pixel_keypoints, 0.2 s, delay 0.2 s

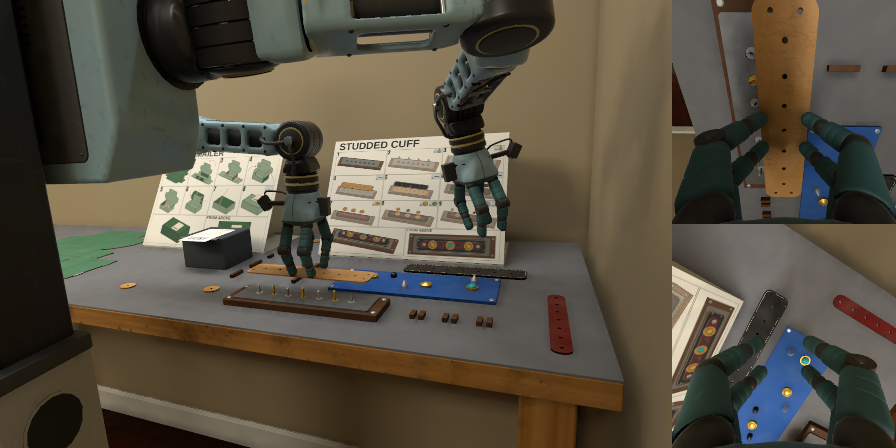R 268 -2 815, 27 94 22, 12 19 -97, 39, tips 19 -27 131, 19 28 131, -19 27 131, -19 -27 131. L -50 73 812, 6 98 20, 40 -20 89, 34, tips 19 25 131, 19 -25 131, -19 -25 131, -19 25 131. Base. Camera 293, -6 -98 -20

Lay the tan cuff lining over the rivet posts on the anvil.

R633401500t500500500i500500500m500500500r500499500 L471468499481561491472571508t500490497i500514496m500514496r500486496
